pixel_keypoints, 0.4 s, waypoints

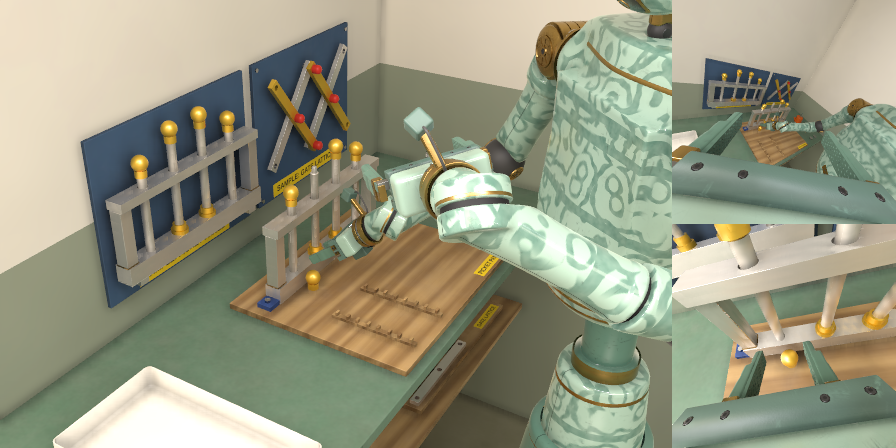R -29 61 1799, -69 35 63, 48 -43 76, 53. L 98 -79 1026, -20 -31 93, 95 -29 11, 110. Base. Camera 1057, 0 -87 -49

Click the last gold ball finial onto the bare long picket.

R521530510475567511492545510 L608442500 B500500500
